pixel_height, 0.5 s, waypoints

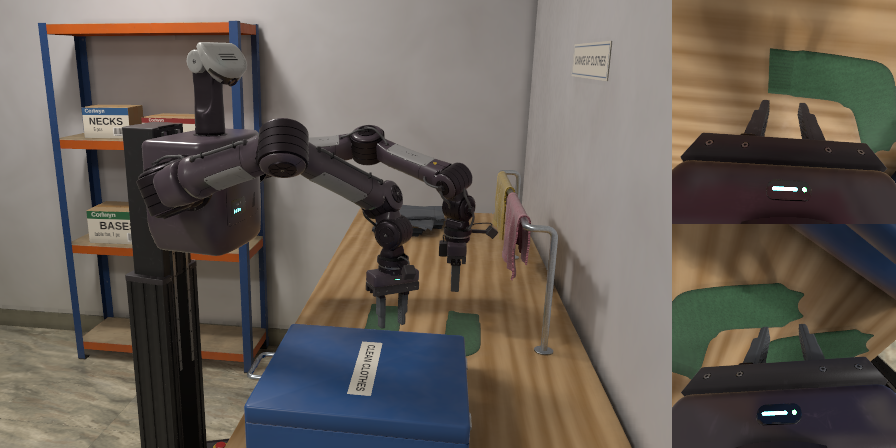R 125 575 1296, 0 100 0, -92 0 -38, 40. L 312 574 1528, 0 100 0, -18 0 -98, 39. Base. Camera 674, 0 26 97, 100 0 0

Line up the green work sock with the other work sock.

R393346034486500494500 L465307033500500500500 B500500500
